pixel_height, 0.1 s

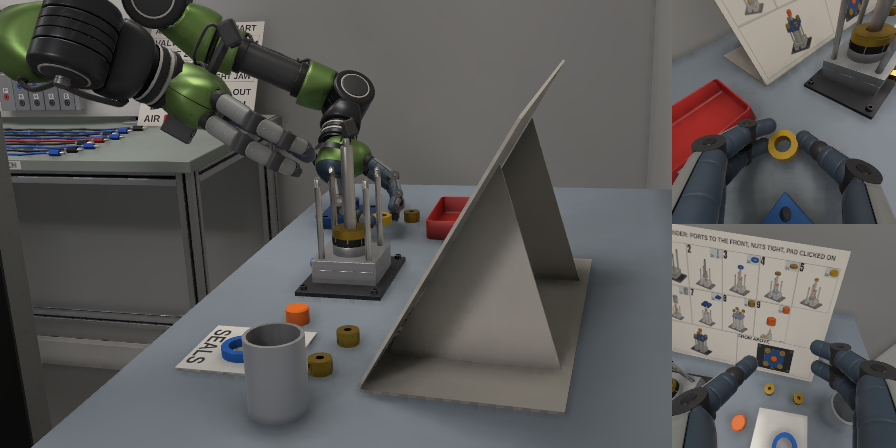R -48 173 841, 85 50 -17, -10 -17 -98, 53, tips 0 -36 146, 12 35 147, -12 35 147. L 48 349 1228, 46 57 -68, -89 22 -41, 22, tips 0 21 146, 12 -16 146, -12 -20 146. Base. Camera 387, -2 28 96, 100 5 0

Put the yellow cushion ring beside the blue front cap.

R296152214500500500501t500500500i500500499m500500499 L381212038500500500485t500498500i500499500m500504499 B500500500
